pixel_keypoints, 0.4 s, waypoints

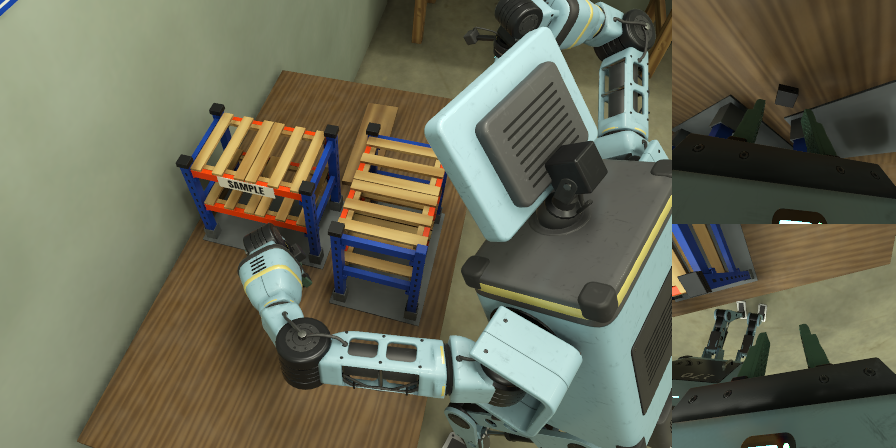R 368 -292 1202, 5 57 82, 29 -79 54, 41. L -86 125 1323, 34 40 85, -47 -71 52, 50. Base. Camera 1198, -4 -57 -82

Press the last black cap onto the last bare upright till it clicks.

R670243500 L446556520460565518472596518 B500500500
